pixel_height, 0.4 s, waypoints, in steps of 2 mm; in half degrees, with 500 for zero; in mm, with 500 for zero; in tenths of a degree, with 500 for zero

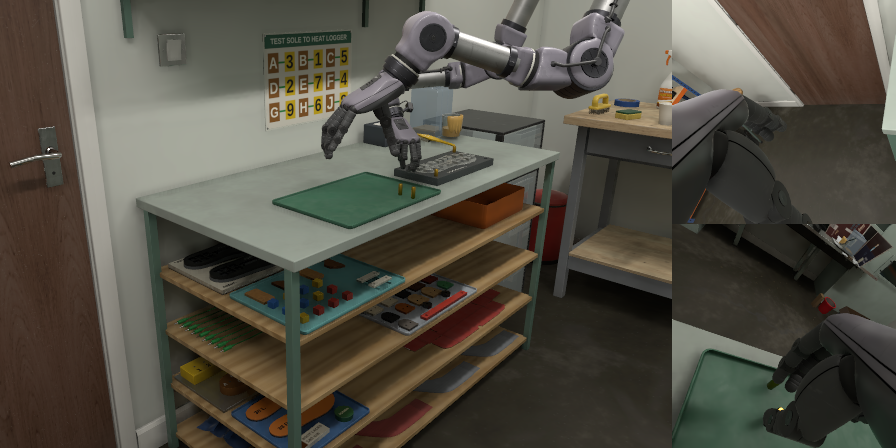R 208 453 1693, 2 100 0, 47 -1 -88, 26, tips 15 26 124, 22 67 125, 5 67 125, -11 40 66, -27 37 59. L 48 256 1063, 0 100 0, 100 0 5, 96, tips 15 12 123, 26 -105 124, 5 -106 125, -16 -106 122, -40 -102 103. Base. Camera 1389, 0 35 94, 100 -1 0

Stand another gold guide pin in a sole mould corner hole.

R400174457501500502499t500500500i500500500m500500500r500500500l500500500 L361149566500500500500t500500500 B500500500
